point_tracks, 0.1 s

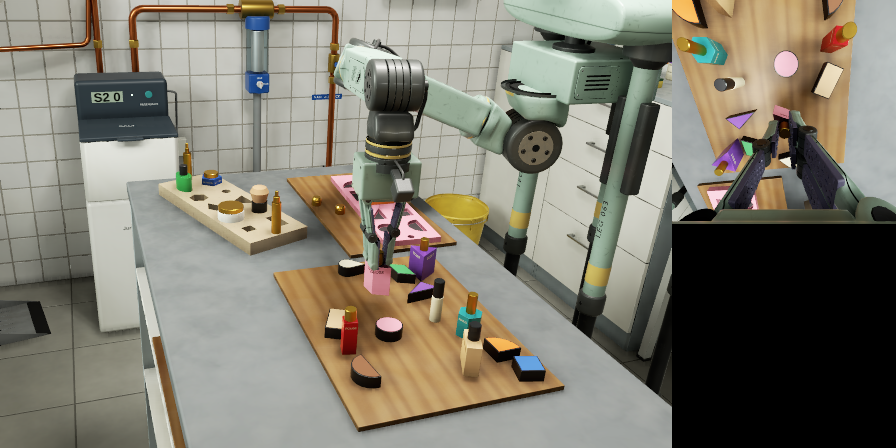R 63 42 1003, -5 91 41, -97 5 -23, 11. Base. Camera 545, 5 -91 -41
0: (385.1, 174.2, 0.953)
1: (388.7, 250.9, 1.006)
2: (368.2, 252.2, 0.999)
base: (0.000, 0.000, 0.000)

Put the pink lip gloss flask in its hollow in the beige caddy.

0: (375.4, 139.6, 0.949)
1: (376.0, 218.7, 1.001)
2: (362.6, 219.3, 0.996)
